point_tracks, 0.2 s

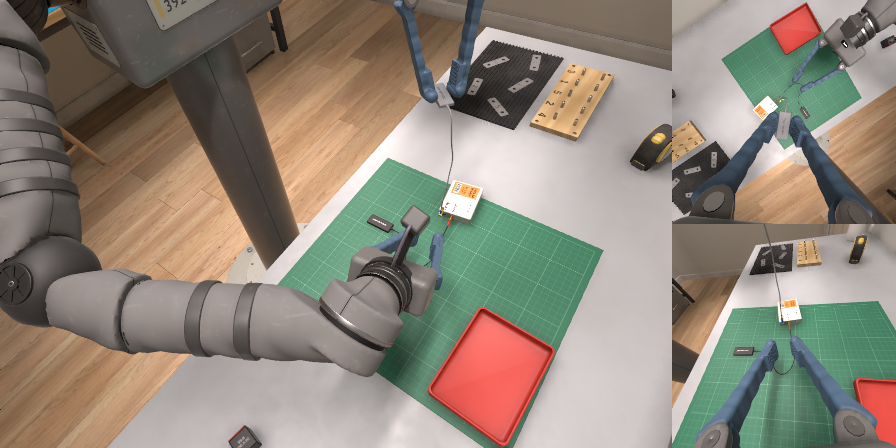R 131 26 615, 46 -30 83, 88 31 -37, 20. L 136 -176 526, 16 79 59, -98 21 -2, 18. Camera 594, -12 -58 -81
0: (395.6, 272.4, 0.515)
1: (410.1, 235.8, 0.622)
2: (435.7, 244.5, 0.608)
10: (440.2, -21.4, 0.456)
11: (426.8, 88.7, 0.526)
12: (455.7, 82.6, 0.527)

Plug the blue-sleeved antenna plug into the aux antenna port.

0: (410.3, 252.2, 0.542)
1: (421.5, 218.9, 0.649)
2: (445.4, 225.7, 0.635)
10: (440.1, -21.2, 0.456)
11: (433.5, 87.4, 0.526)
12: (448.9, 84.1, 0.527)
